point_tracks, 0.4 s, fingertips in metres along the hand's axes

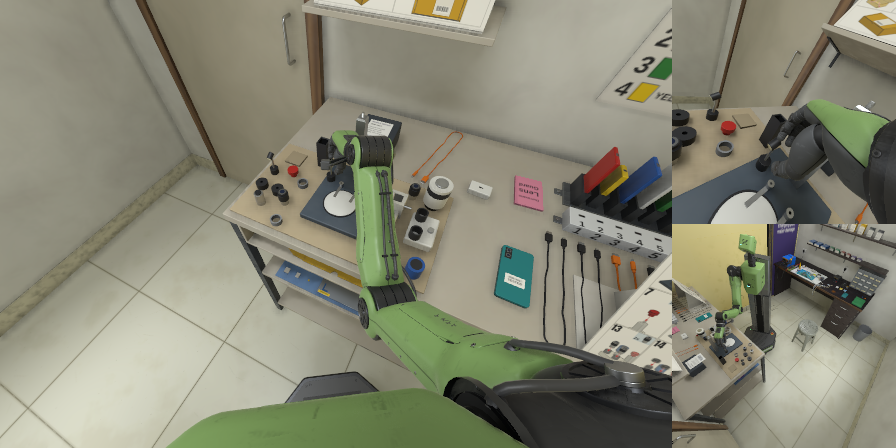R 0 -162 716, -18 34 92, -14 -94 31, 32, tips 15 23 124, 24 71 125, 7 70 125, -10 40 66. Base. Camera 604, 0 -58 -82
0: (344.8, 132.6, 0.606)
1: (336.5, 170.5, 0.708)
2: (333.7, 153.4, 0.725)
3 thumb: (0.015, 0.023, 0.124)
4 index: (0.024, 0.071, 0.125)
5 middle: (0.007, 0.070, 0.125)
6 ring: (-0.010, 0.040, 0.066)
base: (0.000, 0.000, 0.000)

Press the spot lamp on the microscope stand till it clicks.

0: (344.7, 135.2, 0.613)
1: (336.6, 172.6, 0.715)
2: (333.8, 155.8, 0.732)
3 thumb: (0.015, 0.024, 0.124)
4 index: (0.023, 0.070, 0.126)
5 middle: (0.007, 0.071, 0.125)
